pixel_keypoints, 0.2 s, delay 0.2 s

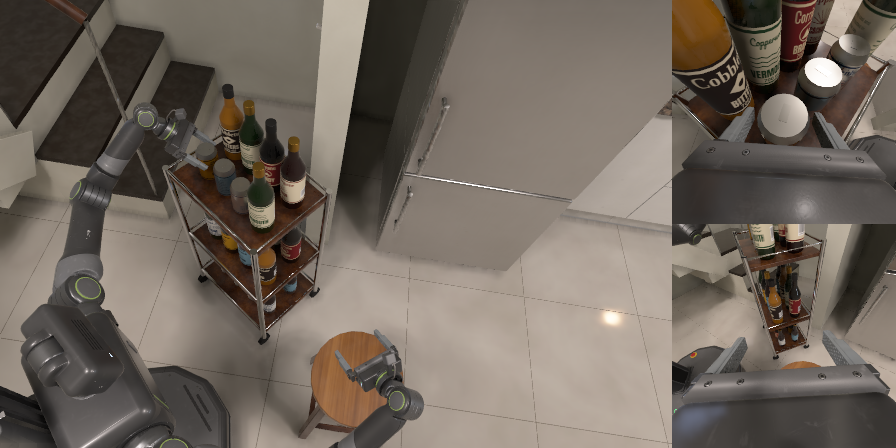R 59 319 1205, -48 -44 76, 87 -37 33, 110. L -403 -217 1435, 70 45 56, -12 84 -53, 84. Camera 2060, 10 -52 -85

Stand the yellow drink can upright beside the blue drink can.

R547726500 L334360494364412495373374495
